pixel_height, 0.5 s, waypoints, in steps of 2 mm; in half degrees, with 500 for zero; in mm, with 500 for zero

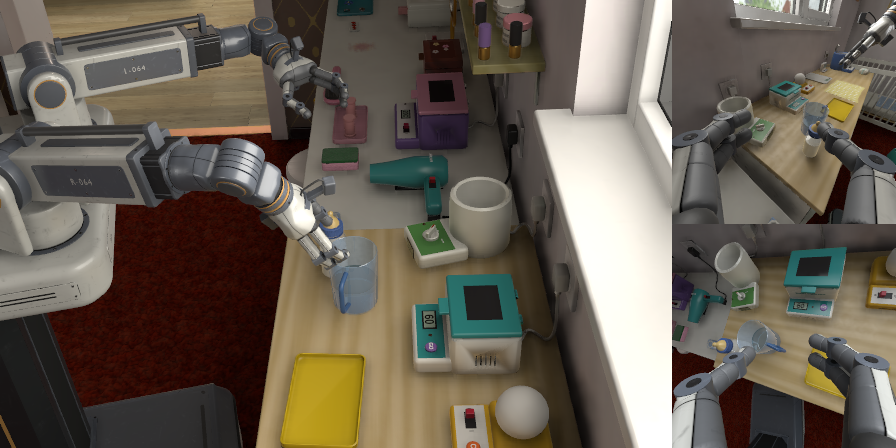R -65 813 1051, 47 81 34, 23 26 -94, 58, tips 0 -40 145, 12 35 146, -12 35 146. L -81 803 1482, 54 28 -80, -83 0 -56, 73, tips 0 46 146, 12 -44 147, -12 -44 147. Camera 1930, -4 60 80, 100 7 0

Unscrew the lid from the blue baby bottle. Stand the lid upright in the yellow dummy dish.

R339213533494548548508t500499500i500507500m500507500 L315182498494499495505t500502499i500497500m500497500
